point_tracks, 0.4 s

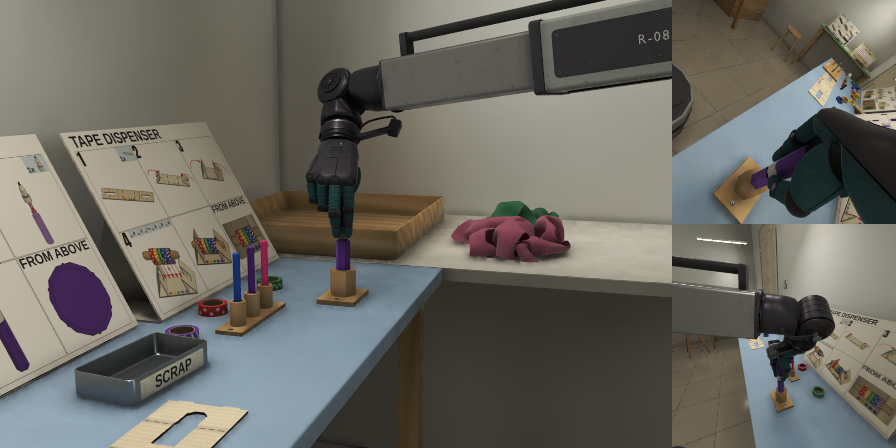R 12 5 1138, 0 98 19, -13 18 -97, 14, tips 15 33 121, 23 62 122, 5 62 122, -8 29 64, -17 31 56. Base. Camera 1117, -1 -98 -17
0: (343.4, 148.4, 1.116)
1: (344.2, 224.1, 1.155)
2: (341.6, 228.3, 1.122)
3: (0.015, 0.033, 0.121)
4: (0.023, 0.062, 0.122)
5: (0.005, 0.062, 0.122)
6: (-0.008, 0.029, 0.064)
7: (-0.017, 0.031, 0.056)
base: (0.000, 0.000, 0.000)

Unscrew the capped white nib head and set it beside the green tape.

0: (343.5, 148.6, 1.113)
1: (338.2, 225.0, 1.146)
2: (345.2, 227.5, 1.129)
3: (0.015, 0.038, 0.119)
4: (0.022, 0.059, 0.122)
5: (0.005, 0.059, 0.121)
6: (-0.008, 0.029, 0.063)
7: (-0.016, 0.031, 0.057)
